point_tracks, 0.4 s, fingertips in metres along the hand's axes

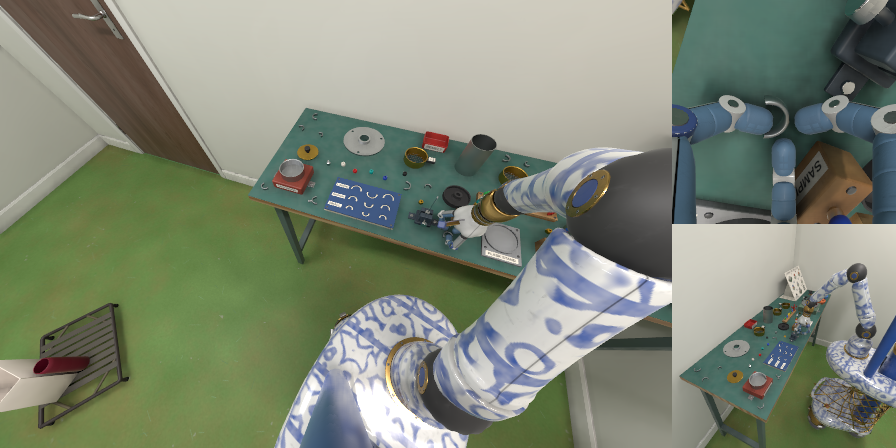R 351 27 700, -9 33 94, 33 -88 34, 19, tips 0 -18 132, 15 9 132, -15 9 132. Base. Camera 627, 0 -49 -87
0: (473.0, 218.3, 0.587)
1: (446.5, 237.5, 0.693)
2: (448.5, 226.2, 0.706)
3 thumb: (0.000, -0.018, 0.132)
4 index: (0.015, 0.009, 0.132)
5 middle: (-0.015, 0.009, 0.132)
base: (0.000, 0.000, 0.000)

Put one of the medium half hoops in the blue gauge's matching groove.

0: (472.9, 218.4, 0.587)
1: (446.7, 235.7, 0.696)
2: (448.1, 228.0, 0.705)
3 thumb: (0.000, -0.010, 0.132)
4 index: (0.009, 0.005, 0.133)
5 middle: (-0.009, 0.005, 0.133)
